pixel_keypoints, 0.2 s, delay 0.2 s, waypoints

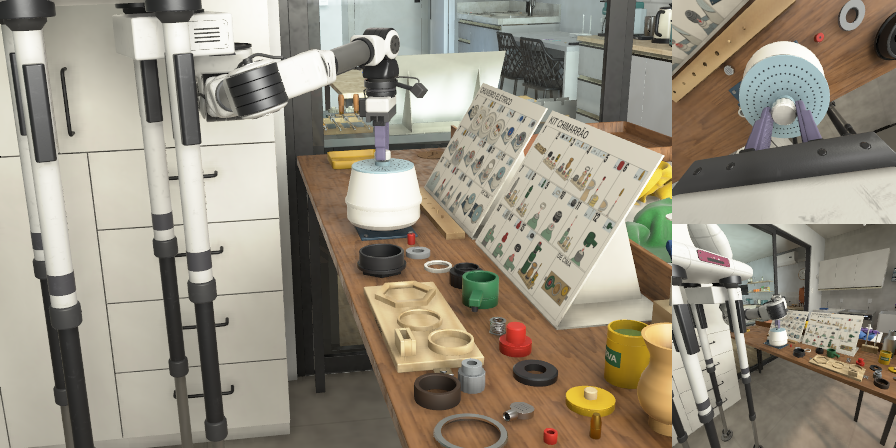R 98 -151 1690, 4 95 30, -22 30 -93, 32. Base. Camera 527, -3 -96 -29

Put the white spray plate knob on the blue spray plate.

R544309501548390497541397504 B500500499
